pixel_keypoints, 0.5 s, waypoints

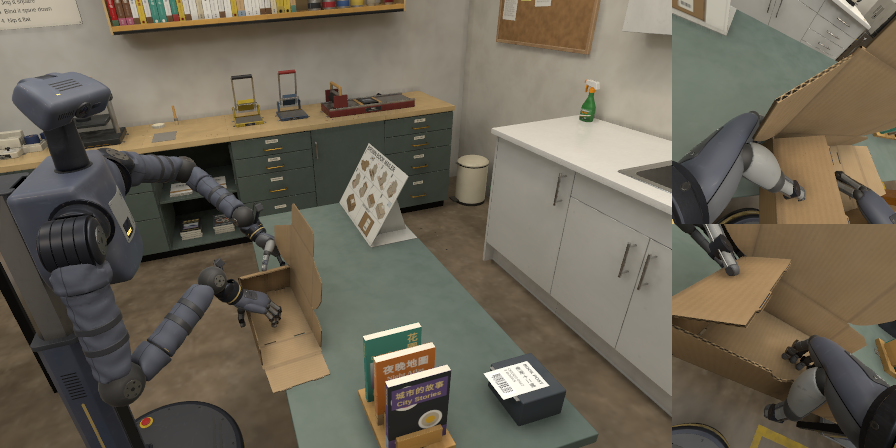R -229 284 1293, 0 82 57, 96 -15 23, 76, tips 15 1 124, 21 91 126, 4 92 123, -13 86 122, -28 88 109. L -178 144 1401, 17 83 -53, -87 -12 -47, 87, tips 14 6 124, 21 -94 126, 4 -98 125, -13 -102 122, -27 -91 109. Base. Camera 1664, -6 -88 -47

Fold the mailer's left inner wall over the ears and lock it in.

R419602505408650504437643503t500501500i500500500m501498502r500501500l500501500 L432526485431579500458569501t501498500i500498500m500500500r500504500l498492497
